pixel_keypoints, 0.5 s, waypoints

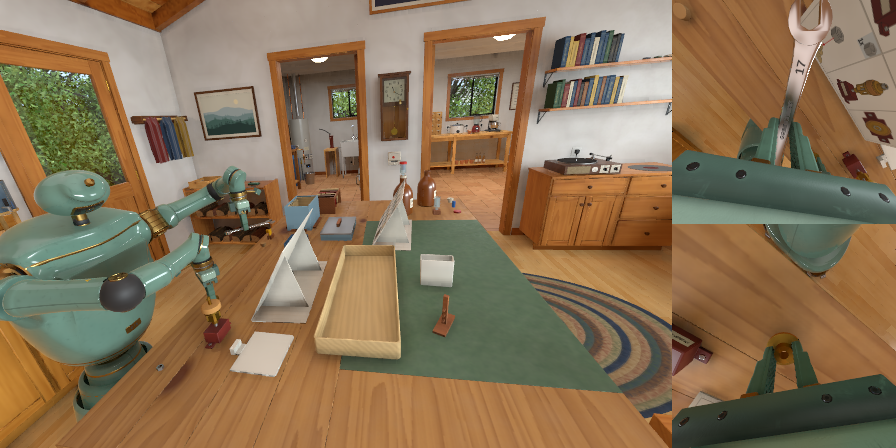R -459 265 1032, 8 93 36, -63 -23 74, 22. L -383 11 1178, 8 93 36, 52 27 -81, 16. Base. Camera 630, -8 -93 -36

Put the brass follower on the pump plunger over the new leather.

R358531415369580426367577411 L403461500409503505408502494 B500500500
